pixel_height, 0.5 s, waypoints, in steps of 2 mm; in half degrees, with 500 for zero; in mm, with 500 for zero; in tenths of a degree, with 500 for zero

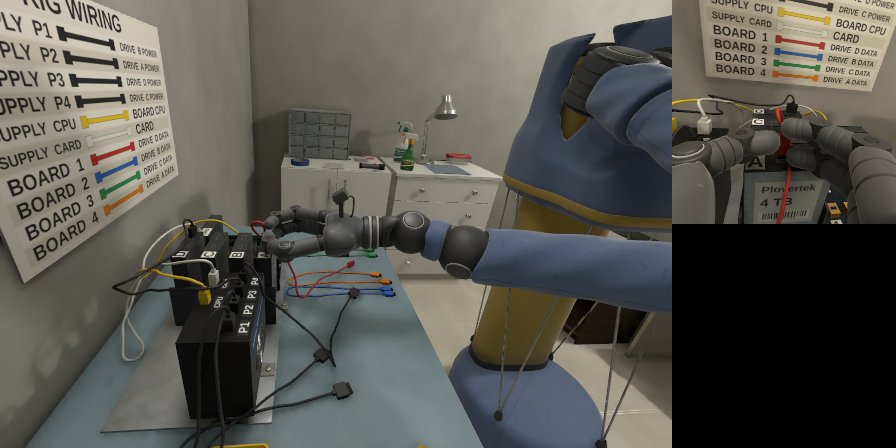R -112 250 498, -99 11 6, 5 -6 100, 3, tips 0 -16 159, 15 6 162, -15 14 161. Base. Camera 1231, 3 41 91, 100 -7 0

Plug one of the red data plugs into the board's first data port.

R265234489500499501497t500505498i500495497m500496498 B500500500
